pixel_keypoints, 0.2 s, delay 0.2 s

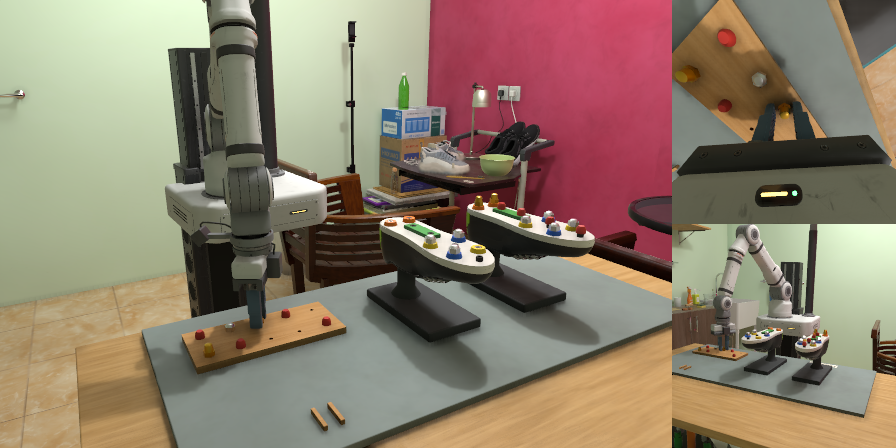R -133 158 872, 2 95 31, 5 -31 95, 23. Base. Camera 445, -2 -95 -30

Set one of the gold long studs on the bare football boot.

R417538500420640513423631488 B500500500
